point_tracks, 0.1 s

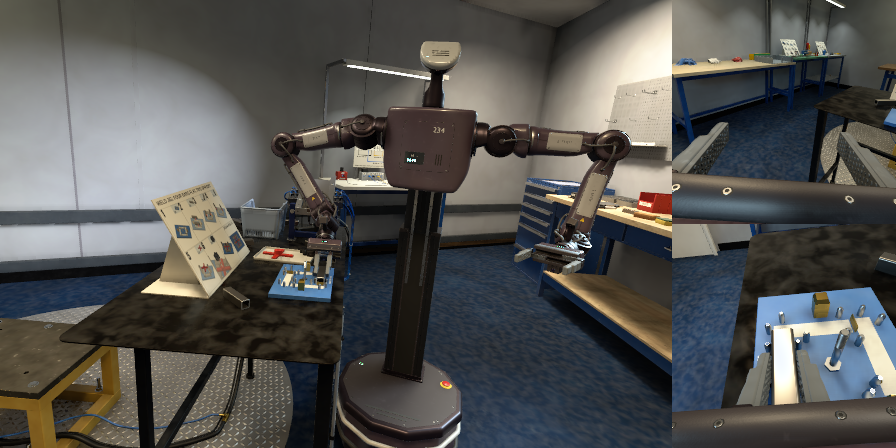R -45 152 1177, -7 73 -68, -100 -8 2, 25. L 533 103 973, -79 16 -59, -61 -18 77, 110. Base. Camera 462, 7 -97 -23
0: (324.2, 242.0, 1.259)
1: (327.8, 271.8, 1.177)
2: (313.5, 270.7, 1.178)
10: (560.3, 253.3, 1.044)
11: (515.7, 256.4, 1.023)
12: (567.5, 269.7, 0.923)
base: (0.000, 0.000, 0.000)

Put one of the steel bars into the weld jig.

0: (324.2, 242.1, 1.258)
1: (330.9, 272.2, 1.176)
2: (310.5, 270.6, 1.178)
10: (560.3, 253.3, 1.044)
11: (515.6, 256.5, 1.023)
12: (567.5, 269.6, 0.923)
